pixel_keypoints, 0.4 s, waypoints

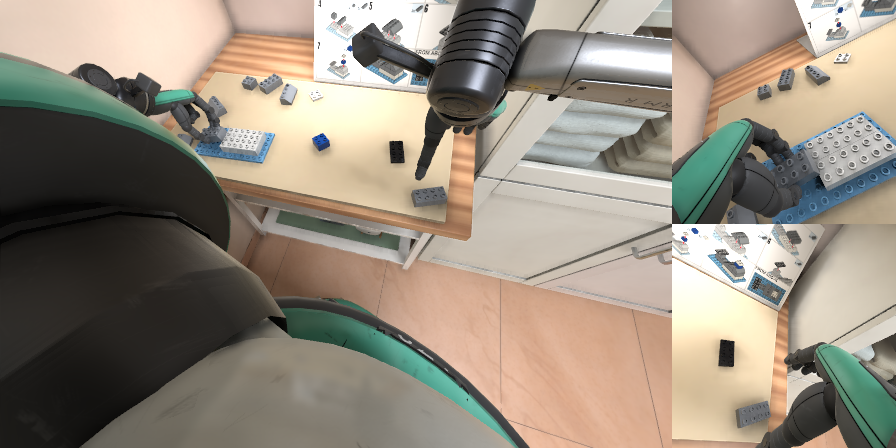R 162 -124 388, 8 44 90, 56 -76 32, 96, tips 15 -12 123, 21 106 124, 4 106 125, -13 107 122, -28 104 102. L -315 -231 603, 31 46 83, -23 88 -41, 31, tips 15 -23 125, 24 -68 126, 6 -70 125, -10 -41 66, -22 -39 59. Base. Camera 465, -8 -44 -90

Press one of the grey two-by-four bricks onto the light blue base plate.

R630272504 L330294500370368505376354493t501482495i498512497m500509497r500500498l500500499 B500501500
